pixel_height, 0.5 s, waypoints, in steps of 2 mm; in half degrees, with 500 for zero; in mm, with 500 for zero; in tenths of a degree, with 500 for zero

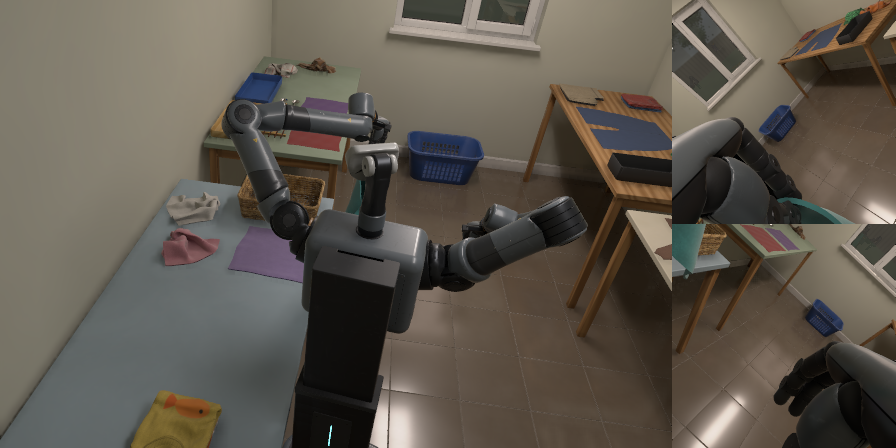R 510 1004 1353, 1 100 0, -1 0 100, 42, tips 17 17 124, 26 76 125, 6 76 125, -15 76 121. L 206 784 1581, 8 99 15, -49 16 -86, 0, tips 16 -36 124, 24 -50 125, 6 -51 126, -13 -48 121. Base. Camera 2098, 5 57 82, 100 -9 0

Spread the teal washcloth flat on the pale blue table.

R469250547500500500499t500500500i500500500r500500500 L377146657t505469486i498519491m500511494r499499500 B500500468
